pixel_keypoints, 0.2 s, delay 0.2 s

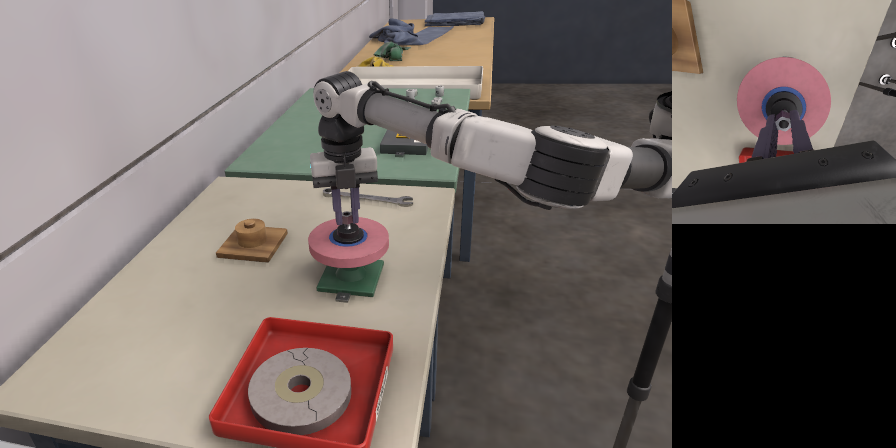R 20 -14 967, 7 86 50, 99 -10 4, 18. Base. Camera 1467, -7 -87 -50

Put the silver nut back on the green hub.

R506404505504494505515493504 B500500500
